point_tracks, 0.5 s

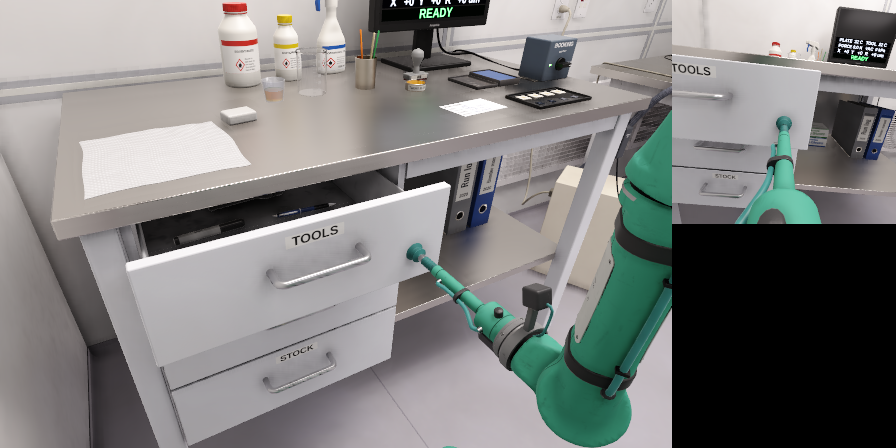R 131 46 704, -46 -47 75, 86 -46 24, 0. Camera 457, 1 -85 -53
0: (463.6, 294.3, 0.614)
1: (409.0, 253.8, 0.701)
2: (418.8, 248.1, 0.706)

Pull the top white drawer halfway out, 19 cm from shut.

0: (505.7, 331.9, 0.554)
1: (440.5, 282.3, 0.642)
2: (451.0, 276.0, 0.646)
